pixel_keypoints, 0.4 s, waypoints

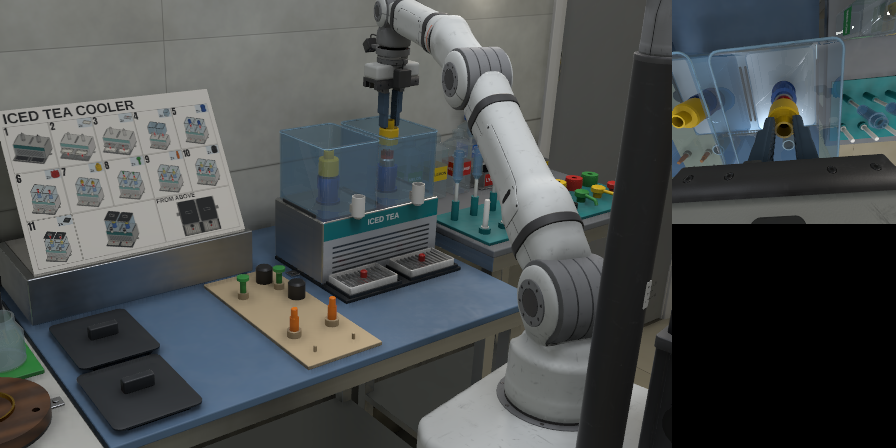R 111 -216 1702, -3 93 36, 82 -19 54, 20. Camera 691, 2 -94 -35

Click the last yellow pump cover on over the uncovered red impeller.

R555264502547350505555349499
